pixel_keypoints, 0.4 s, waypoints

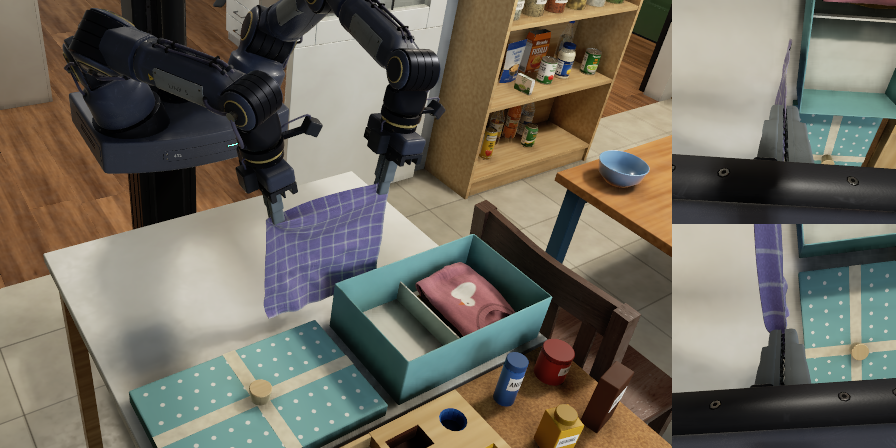R -100 -16 1155, 9 73 68, 53 54 -65, 2. L 82 -69 1258, -20 83 52, 53 54 -66, 2. Base. Camera 945, 10 -81 -58

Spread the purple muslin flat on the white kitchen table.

R427415515434493515441505512 L556369513545463511537451514
